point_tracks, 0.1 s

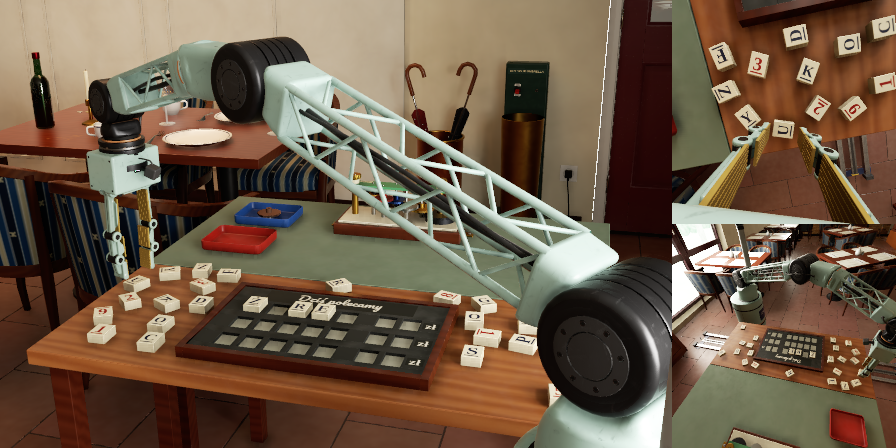R -419 77 1720, 1 94 33, -59 27 -76, 56. Base. Camera 690, -2 -94 -33
0: (127.3, 205.2, 1.680)
1: (146.9, 254.7, 1.748)
2: (118.4, 266.0, 1.691)
base: (0.000, 0.000, 0.000)

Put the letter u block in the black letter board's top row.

0: (128.2, 211.2, 1.686)
1: (147.7, 260.3, 1.754)
2: (119.3, 271.7, 1.697)
